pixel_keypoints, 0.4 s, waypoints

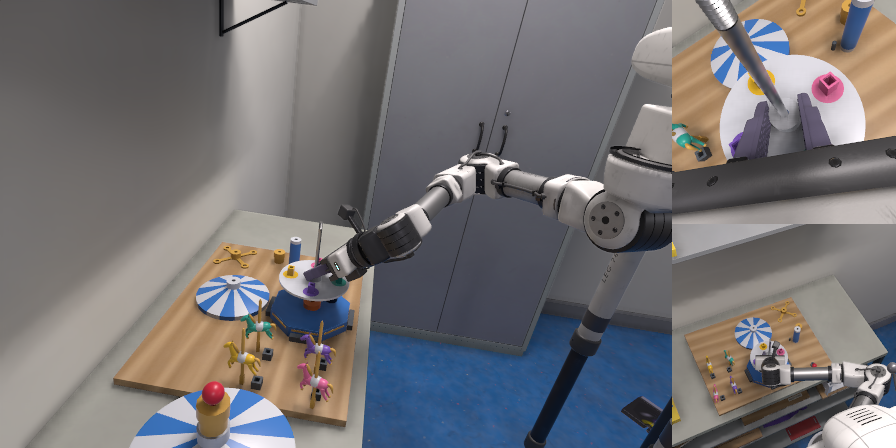R -45 101 905, -71 36 60, 52 -31 80, 29. Base. Camera 611, 12 -90 -42

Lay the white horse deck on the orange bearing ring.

R517574524471604526482591519 B500500500
